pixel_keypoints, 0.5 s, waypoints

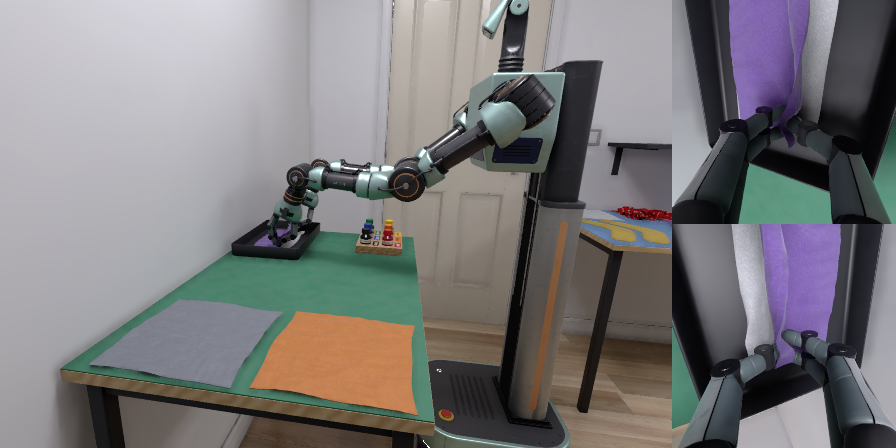R -155 6 1374, -42 90 16, -90 -43 6, 0, tips 0 -6 142, 12 7 144, -12 7 145. L -189 52 1187, -37 83 42, 90 43 -6, 0, tips 0 10 143, 12 -2 146, -12 -3 144. Base. Camera 386, 2 -97 -24

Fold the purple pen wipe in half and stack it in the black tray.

R471457499463503498458499498t500517491i500487494m500485493 L454475500447524499441521499t500482491i500517491m500513494
